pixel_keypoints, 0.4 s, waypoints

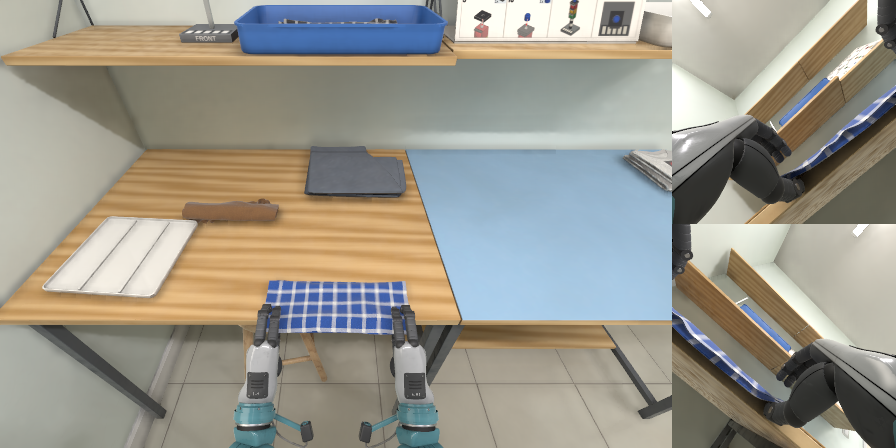R 118 189 583, 0 -49 87, 0 -87 -49, 35, tips 15 21 124, 21 71 125, 4 72 125. L -118 188 583, 0 -49 87, 0 87 49, 37, tips 15 -20 124, 21 -71 125, 4 -72 125. Base. Head 0 43. Camera 1330, 0 -73 -68

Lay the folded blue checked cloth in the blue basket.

R573732500558658498561631503t500503500i500498500m500498500 L426731501440656498437628503t500497500i500503499m500500500 B500500500
